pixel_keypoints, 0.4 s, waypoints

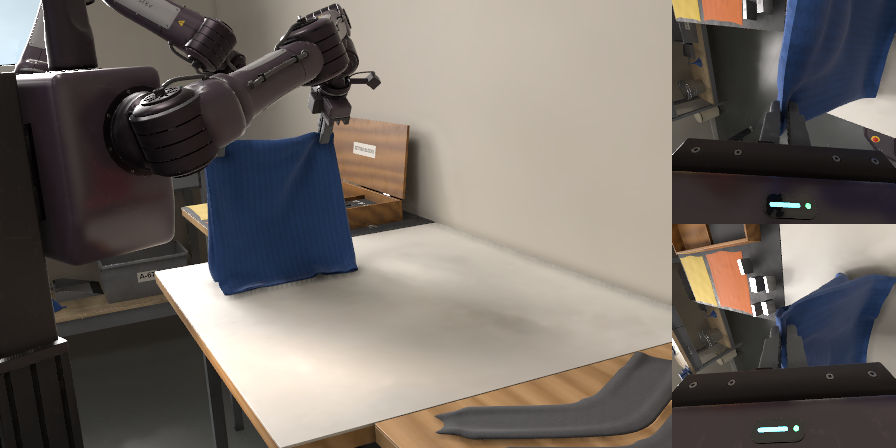R -28 -194 1699, -17 69 71, 37 71 -60, 6. L -245 -157 1611, -16 69 70, 36 71 -61, 8. Base. Camera 1307, -8 -97 -22

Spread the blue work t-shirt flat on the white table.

R490283508479345507483354509 L380298509379372510377363507 B500500500
